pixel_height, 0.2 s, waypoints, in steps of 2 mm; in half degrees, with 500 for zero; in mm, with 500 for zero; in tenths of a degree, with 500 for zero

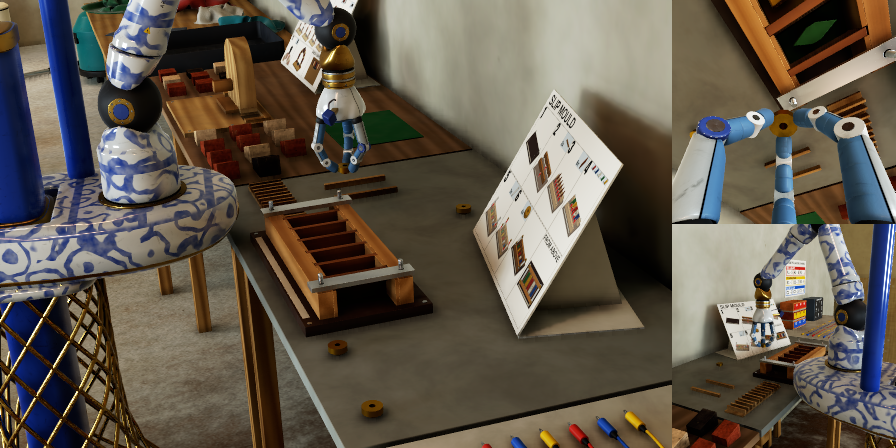R -27 637 1899, 0 100 0, -73 0 68, 23, tips 0 -20 146, 17 10 146, -17 9 145. Base. Camera 1638, -2 37 93, 100 7 0

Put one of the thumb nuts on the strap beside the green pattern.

R338170493501477501485t500512495i486491492m515492492 B500500500
